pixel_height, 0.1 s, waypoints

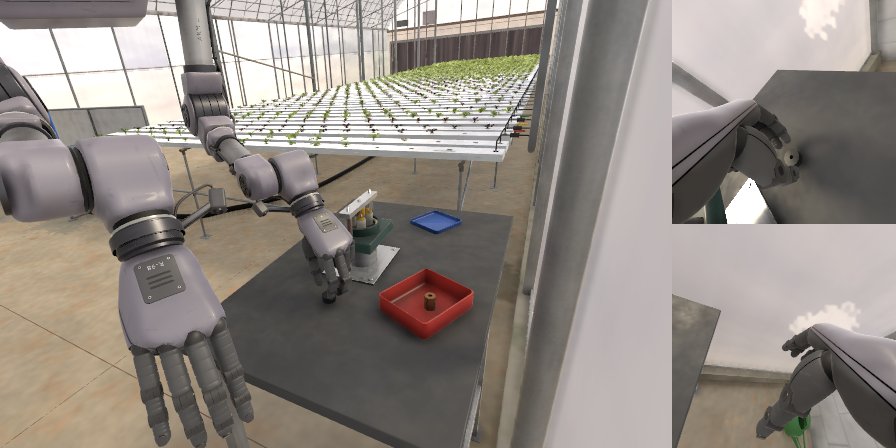R -148 279 269, 0 100 0, 56 0 -83, 96, tips 15 -12 123, 26 105 124, 5 106 125, -16 106 122, -40 102 103. L -50 375 561, 0 100 0, -59 0 80, 34, tips 15 -22 125, 23 -71 126, 5 -72 125, -11 -40 66, -27 -38 59. Camera 412, -3 41 91, 100 8 0

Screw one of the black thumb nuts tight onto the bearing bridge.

R214374134500501500500 L326290023500500500501t500500500i500501500m500501500r500500500l500500500
